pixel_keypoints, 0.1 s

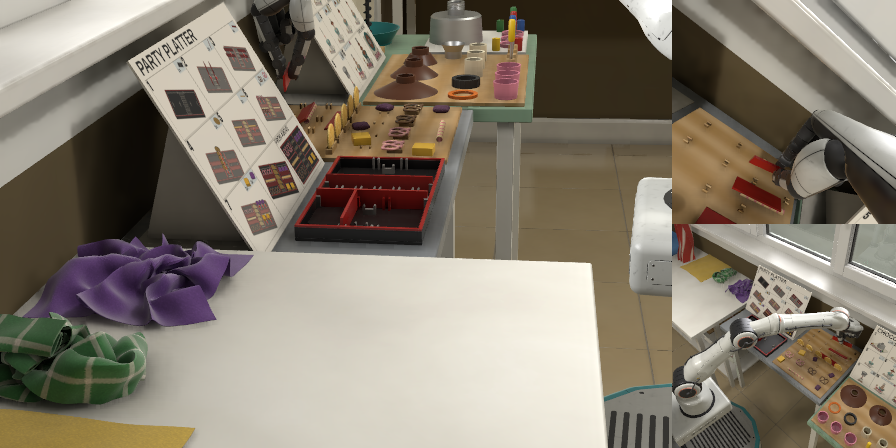R -94 -281 1979, 3 93 36, -98 -4 18, 0, tips 21 52 177, 24 71 178, 9 64 89, -14 61 80, -31 59 72. Base. Camera 1266, -4 -93 -35

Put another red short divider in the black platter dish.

R461171484469271484458271485t502514496i501493497m500499500r500500500l501499501
